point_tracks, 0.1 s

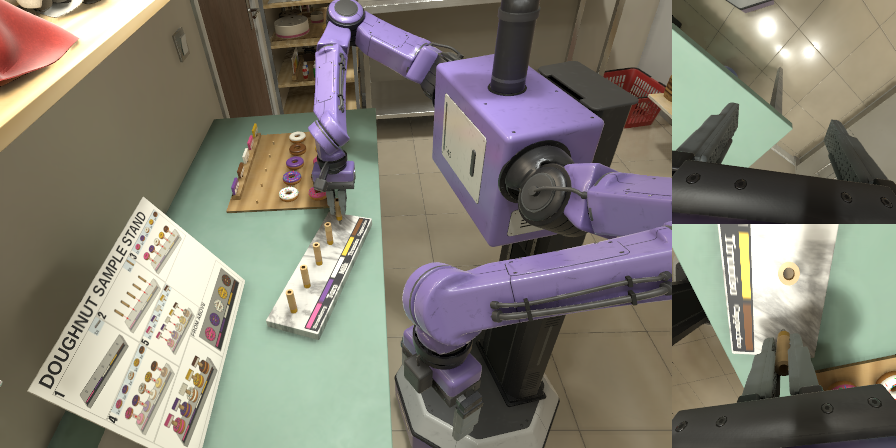R 6 -41 1126, 10 75 65, -99 0 15, 15. L 141 243 634, 10 75 65, 50 52 -69, 94. Base. Camera 780, -10 -75 -65
0: (332.3, 166.1, 1.048)
1: (344.3, 206.5, 1.123)
2: (330.2, 206.6, 1.128)
10: (440.4, 347.6, 0.556)
11: (464.7, 431.4, 0.595)
12: (410.8, 366.9, 0.673)
base: (0.000, 0.000, 0.000)

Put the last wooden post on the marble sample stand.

0: (332.8, 167.0, 1.049)
1: (343.5, 207.2, 1.125)
2: (331.9, 207.4, 1.129)
10: (440.3, 347.7, 0.556)
11: (464.6, 431.4, 0.595)
12: (410.7, 367.0, 0.673)
